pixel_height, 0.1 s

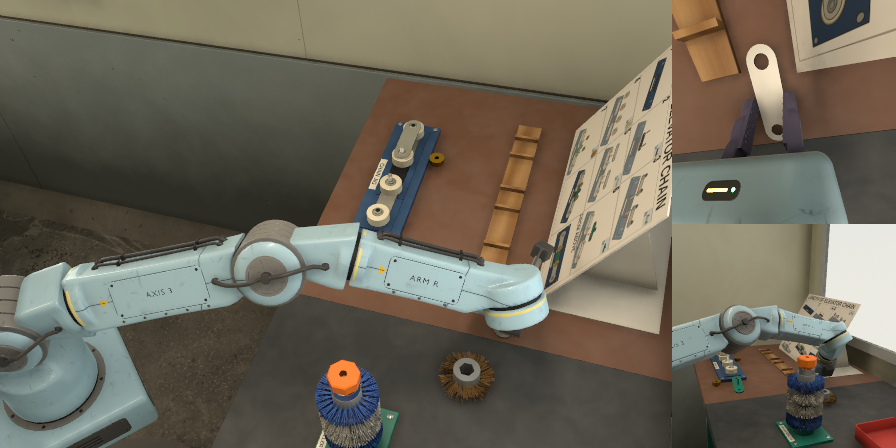R 182 1041 698, 17 88 45, 94 0 -35, 30. Base. Camera 1056, -8 75 66, 99 10 0

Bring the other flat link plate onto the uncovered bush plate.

R517311015500500500470 B500500500
